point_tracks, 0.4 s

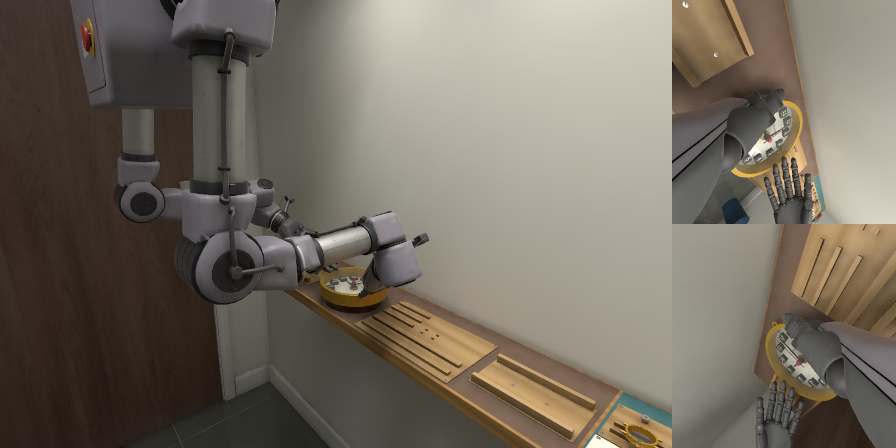R 80 72 884, -37 -42 83, 26 81 52, 25, tips 55 104 75, 30 143 97, 5 145 111, -19 136 106, -44 122 85. L -21 37 1008, 80 -1 -60, -33 -84 -43, 25, tips 56 -104 75, 30 -143 96, 5 -145 111, -19 -135 108, -44 -123 85. Base. Camera 466, 0 -96 -28
0: (393.6, 280.2, 0.785)
1: (366.4, 245.6, 0.872)
2: (370.4, 260.1, 0.896)
3: (0.055, 0.104, 0.075)
4: (0.030, 0.143, 0.097)
5: (0.005, 0.145, 0.111)
6: (-0.019, 0.136, 0.106)
7: (-0.044, 0.122, 0.085)
10: (294.9, 236.1, 1.080)
11: (324.4, 229.7, 0.998)
12: (330.1, 243.3, 1.018)
13: (0.056, -0.104, 0.075)
14: (0.030, -0.143, 0.096)
15: (0.005, -0.145, 0.111)
16: (-0.019, -0.135, 0.108)
17: (-0.044, -0.123, 0.085)
base: (0.000, 0.000, 0.000)

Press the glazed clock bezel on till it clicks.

0: (392.2, 273.7, 0.781)
1: (364.9, 238.0, 0.866)
2: (369.1, 254.4, 0.893)
3: (0.055, 0.104, 0.074)
5: (0.005, 0.159, 0.095)
6: (-0.021, 0.150, 0.091)
10: (294.3, 231.5, 1.073)
11: (323.4, 223.0, 0.990)
12: (330.0, 238.8, 1.011)
13: (0.055, -0.104, 0.075)
14: (0.030, -0.143, 0.097)
15: (0.005, -0.158, 0.095)
16: (-0.021, -0.149, 0.091)
